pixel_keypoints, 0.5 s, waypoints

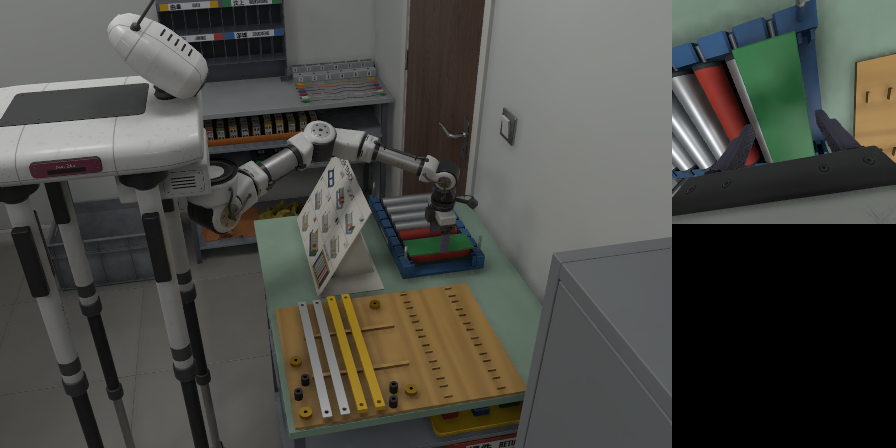R 301 43 1921, 0 79 62, 19 61 -77, 84. Base. Camera 1169, -2 -84 -54

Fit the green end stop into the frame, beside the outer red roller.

R612514455598513462602546495 B500500500
